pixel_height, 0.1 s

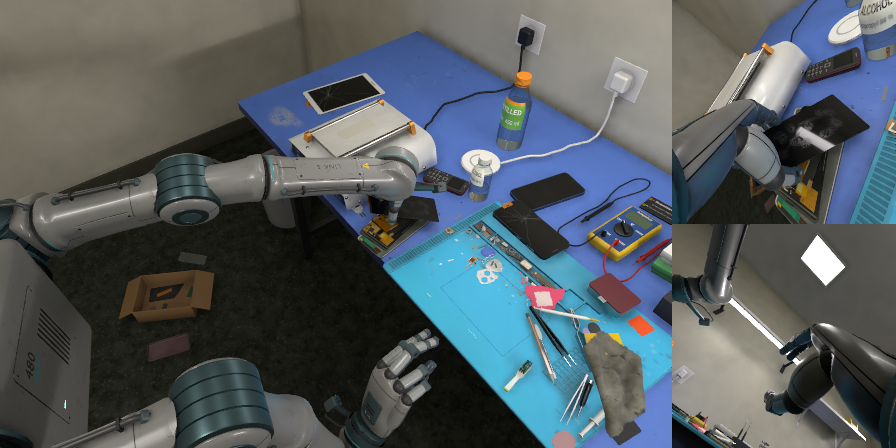R 88 698 359, 84 -2 54, -8 -99 9, 59, tips 15 11 122, 23 85 123, 6 85 123, -9 32 79, -18 32 70. L 58 758 731, -5 100 0, 3 0 -100, 49, tips 15 -15 122, 24 -85 123, 6 -73 122, -8 -29 63, -17 -31 56. Camera 797, -6 74 67, 100 8 0

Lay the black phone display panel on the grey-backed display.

R426353099t500500500i500499500m500500500r500500499l500500501 L389209036500500500485t501489499i499512500m500502500r500500499l500500501
